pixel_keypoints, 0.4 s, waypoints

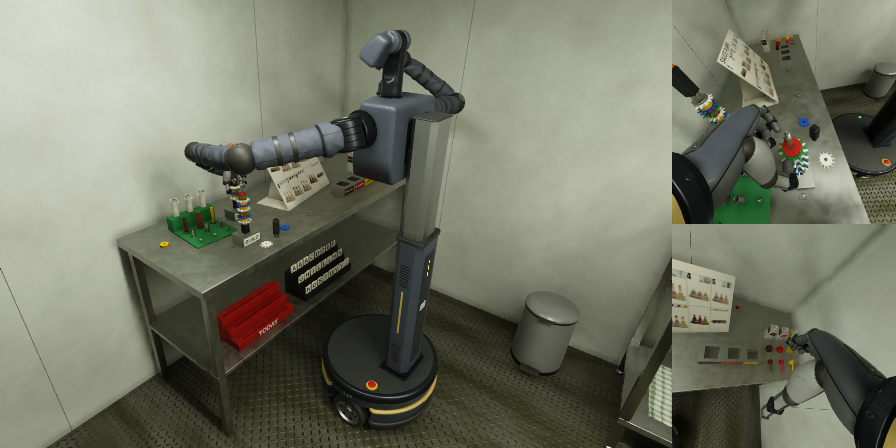R 225 -571 1843, -2 89 46, -38 -43 82, 96, tips 15 -12 123, 21 106 124, 4 106 125, -13 107 122, -28 104 102. L -372 -128 1523, 37 89 28, -38 42 -82, 30, tips 16 -16 107, 16 -78 107, 6 -44 74, -10 -40 66, -21 -39 60. Base. Camera 1613, 2 -89 -46

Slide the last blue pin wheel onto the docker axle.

R549277500t500500500 L388398518396445513406438517t500500500i499500500m500500500r500500500l500500499 B500500500
